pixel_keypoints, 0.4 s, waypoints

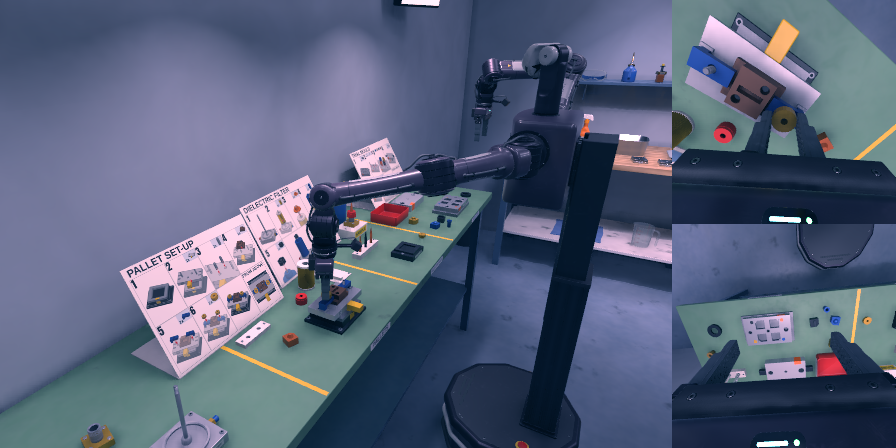R 617 -376 1841, 2 92 39, -52 34 -78, 110. L -29 193 1225, 2 92 39, -3 39 -92, 28. Base. Camera 766, -2 -92 -39

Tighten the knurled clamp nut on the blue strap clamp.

R646324500 L488544500484603510494597490 B500500500
